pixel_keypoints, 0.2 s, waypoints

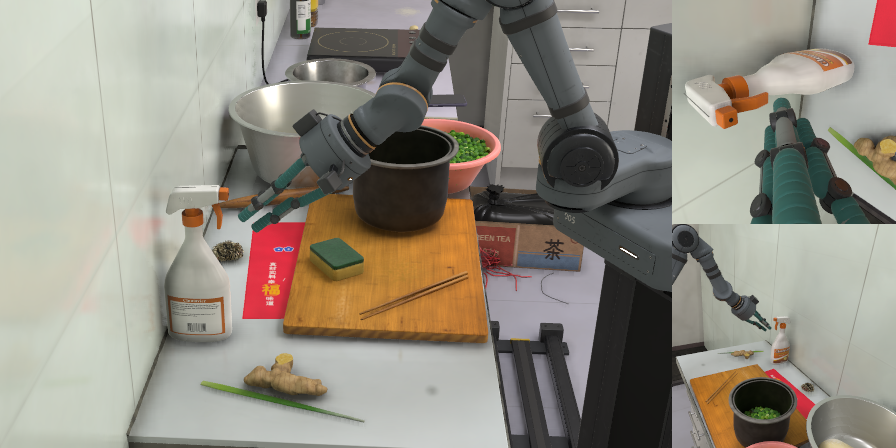R -129 -13 1501, -76 56 32, 48 15 86, 19. Base. Camera 903, 1 -89 -46

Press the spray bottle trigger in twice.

R475430502411488507418494495 B500500500
